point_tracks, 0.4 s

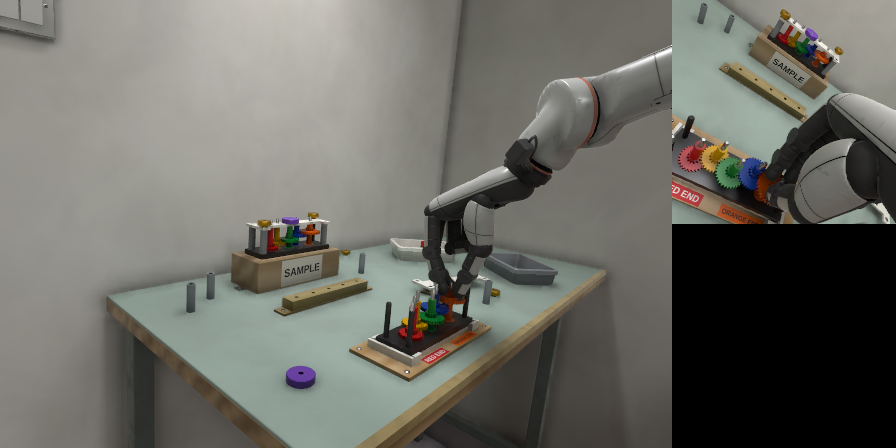R 181 93 635, -7 98 16, -66 -17 73, 1, tips 21 54 177, 33 75 178, 8 76 178, -14 58 86, -31 57 78. Base. Camera 1065, 7 -98 -17
0: (460.1, 206.5, 0.616)
1: (456.6, 284.5, 0.628)
2: (445.1, 280.9, 0.643)
3: (0.021, 0.054, 0.177)
4: (0.033, 0.075, 0.178)
5: (0.008, 0.076, 0.178)
6: (-0.014, 0.058, 0.086)
7: (-0.031, 0.057, 0.078)
base: (0.000, 0.000, 0.000)

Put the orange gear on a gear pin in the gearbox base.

0: (459.7, 212.4, 0.616)
1: (456.0, 290.2, 0.628)
2: (444.8, 286.5, 0.643)
3: (0.020, 0.058, 0.176)
4: (0.033, 0.074, 0.177)
5: (0.009, 0.075, 0.177)
7: (-0.030, 0.057, 0.078)
